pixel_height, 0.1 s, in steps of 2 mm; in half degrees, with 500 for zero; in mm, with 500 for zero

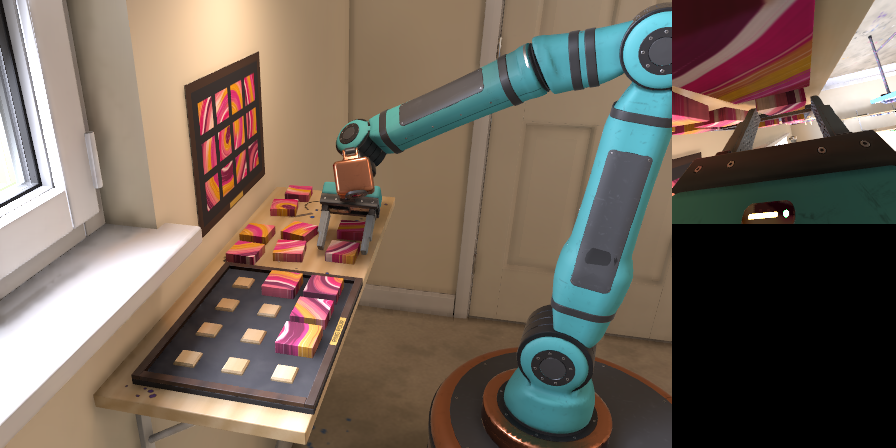R 14 510 999, -18 63 -76, 97 0 -23, 72. Camera 1372, 0 42 91, 100 0 0

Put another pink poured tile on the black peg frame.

R342244431501500500460
